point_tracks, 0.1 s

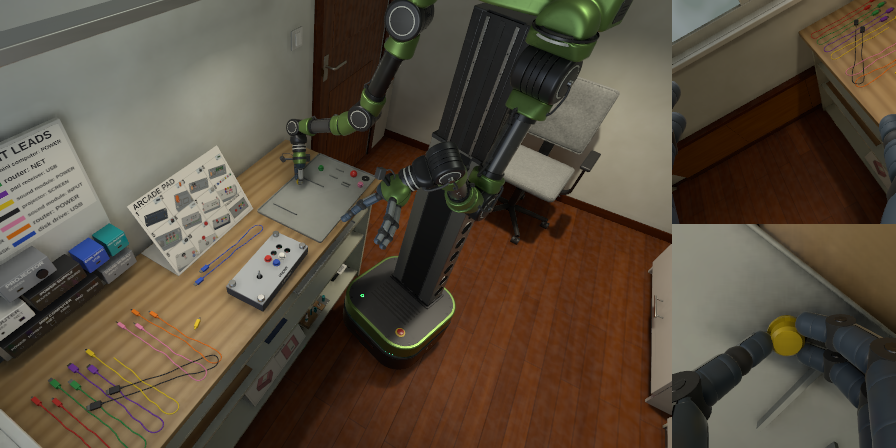R -165 -203 1790, -7 70 71, -18 -71 68, 15, tips 0 -16 145, 12 16 146, -12 15 147. L 64 9 920, -65 76 -6, -51 -37 78, 126, tips 0 75 145, 12 -75 147, -12 -74 146. Base. Camera 1184, 7 -69 -72
0: (298.6, 156.7, 1.704)
1: (299.0, 180.8, 1.778)
2: (298.1, 175.9, 1.802)
3: (0.000, -0.016, 0.145)
4: (0.012, 0.016, 0.146)
5: (-0.012, 0.015, 0.147)
10: (394.9, 188.2, 0.928)
11: (345.7, 216.0, 0.977)
12: (381.0, 239.5, 0.863)
13: (0.000, 0.075, 0.145)
14: (0.012, -0.075, 0.147)
15: (-0.012, -0.074, 0.146)
base: (0.000, 0.000, 0.000)

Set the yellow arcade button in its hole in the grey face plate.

0: (298.4, 155.1, 1.696)
1: (298.7, 178.3, 1.775)
2: (298.2, 175.5, 1.789)
3: (0.000, -0.008, 0.142)
4: (0.012, 0.011, 0.144)
5: (-0.012, 0.008, 0.144)
10: (395.0, 188.2, 0.928)
11: (345.7, 215.9, 0.977)
12: (381.0, 239.5, 0.863)
14: (0.012, -0.074, 0.147)
